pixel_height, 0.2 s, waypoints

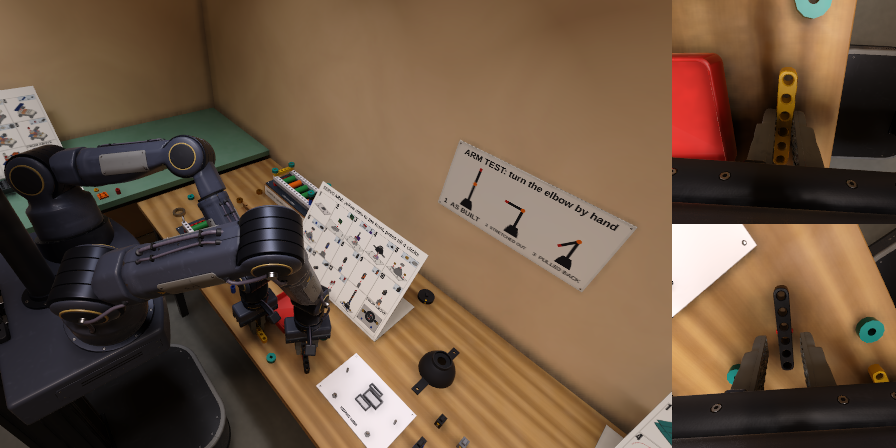R 4 884 510, 0 100 0, -98 0 -20, 30. L -136 910 582, 0 100 0, -79 0 -61, 14. Base. Camera 930, 6 65 75, 100 -10 0

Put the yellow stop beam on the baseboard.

R305347046 L255319050500498500486 B500500500
